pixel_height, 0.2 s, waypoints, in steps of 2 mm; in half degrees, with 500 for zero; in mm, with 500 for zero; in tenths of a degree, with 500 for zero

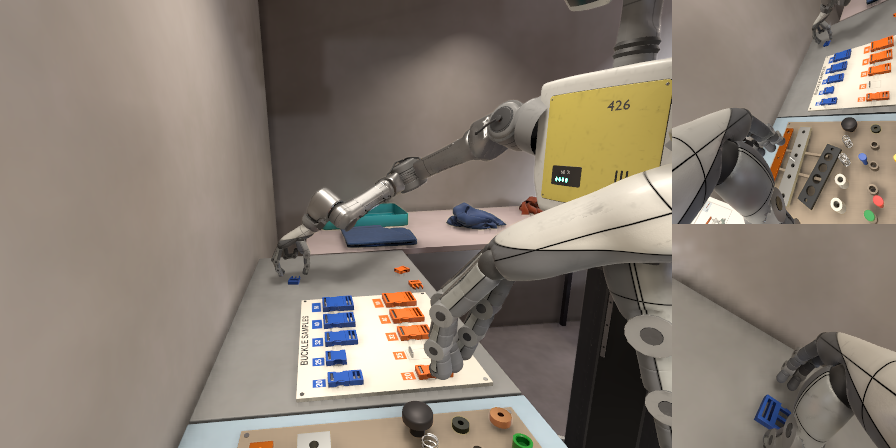R -147 384 1002, 0 100 0, -100 0 8, 56, tips 13 15 134, 26 87 136, 7 86 136, -11 43 71. L 133 158 195, 0 100 0, 74 0 -67, 104, tips 9 10 133, 25 -112 135, 6 -113 135, -11 -113 131. Base. Camera 1224, -1 23 97, 100 4 0

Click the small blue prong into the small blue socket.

R292274414500500500490t501505500i500495500m500494500r500500500 L550381533 B500500500
